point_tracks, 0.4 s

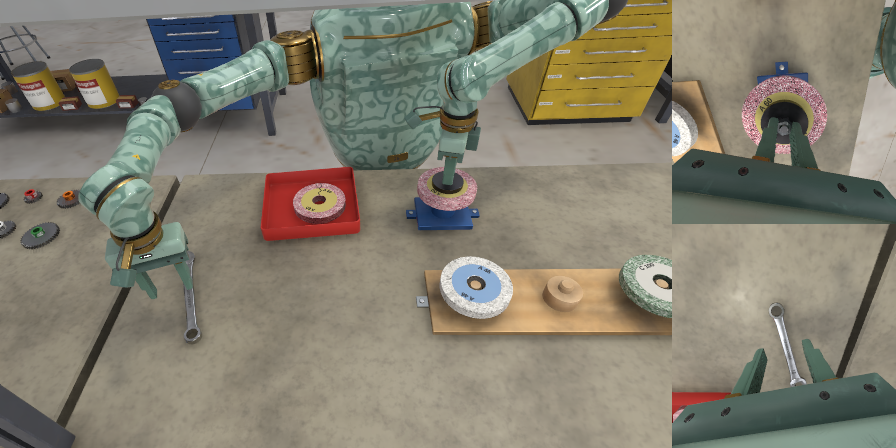R -289 107 720, 6 70 71, -95 25 -16, 50. L 239 -104 876, 7 71 70, 33 -68 66, 18. Base. Camera 678, -6 -71 -71
0: (141.8, 238.2, 0.635)
1: (189.2, 279.4, 0.726)
2: (148.2, 290.4, 0.714)
10: (455.8, 124.0, 0.792)
11: (449.4, 168.6, 0.888)
12: (446.6, 179.4, 0.863)
base: (0.000, 0.000, 0.000)

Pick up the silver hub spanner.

0: (141.8, 238.5, 0.635)
1: (189.3, 279.7, 0.726)
2: (148.2, 290.7, 0.714)
10: (455.9, 124.5, 0.791)
11: (452.5, 172.9, 0.878)
12: (443.9, 175.3, 0.874)
